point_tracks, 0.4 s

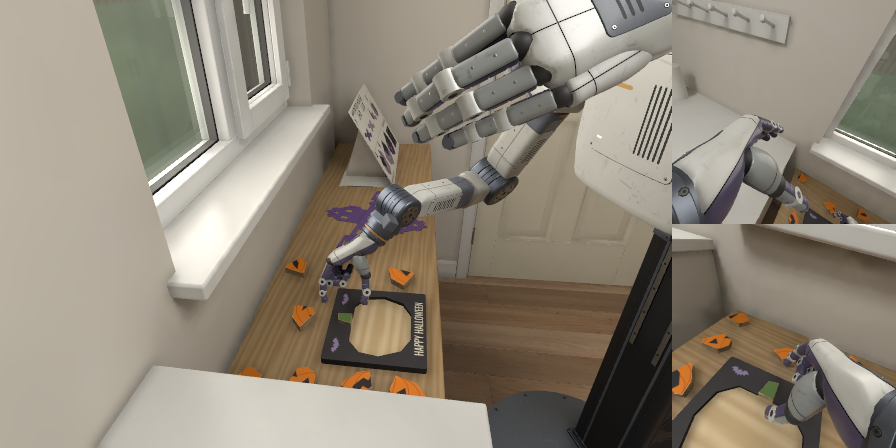R 17 153 865, -3 99 10, -99 -4 11, 46, tips 15 5 125, 16 88 125, 7 43 74, -10 41 66, -21 39 60. L 106 -109 345, -44 27 85, 82 -26 51, 96, tips 15 12 123, 21 -106 124, 4 -106 125, -13 -107 122, -28 -104 102. Base. Camera 1355, -5 -86 -51
0: (344.9, 239.6, 0.853)
1: (358.9, 297.4, 0.862)
2: (327.7, 295.5, 0.869)
3: (0.015, 0.005, 0.125)
4: (0.016, 0.088, 0.125)
5: (0.007, 0.043, 0.074)
6: (-0.010, 0.041, 0.066)
7: (-0.021, 0.039, 0.060)
10: (607.5, -19.8, 0.242)
11: (505.0, 85.1, 0.374)
12: (411.9, 99.0, 0.315)
13: (0.015, 0.012, 0.123)
14: (0.021, -0.106, 0.124)
15: (0.004, -0.106, 0.125)
16: (-0.013, -0.107, 0.122)
17: (-0.028, -0.104, 0.102)
base: (0.000, 0.000, 0.000)

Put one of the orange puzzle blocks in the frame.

0: (355.2, 217.1, 0.924)
1: (362.1, 272.0, 0.930)
2: (334.9, 266.2, 0.952)
6: (-0.010, 0.040, 0.065)
7: (-0.021, 0.039, 0.059)
10: (607.8, -20.1, 0.242)
11: (505.1, 85.0, 0.374)
12: (412.2, 98.8, 0.315)
